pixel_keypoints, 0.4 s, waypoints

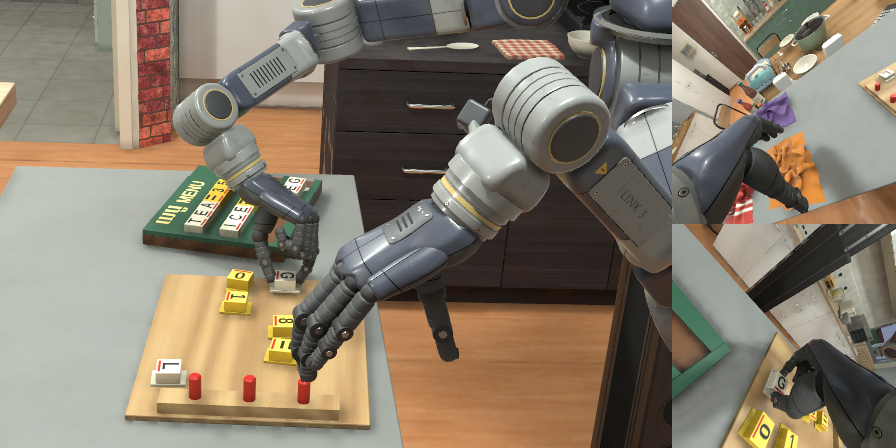R -66 67 1497, -4 99 12, 100 5 -2, 13, tips 15 26 124, 16 64 125, 7 43 72, -9 40 64, -21 39 58. L 34 102 910, -5 91 42, 99 -1 15, 96, tips 15 12 123, 21 -106 124, 4 -106 125, -13 -107 122, -28 -104 102. Base. Camera 716, 5 -91 -41

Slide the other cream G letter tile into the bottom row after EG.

R459385494445518494459519493t501513496i501487497m500500496r500500496l501500495 L550486500 B500500500
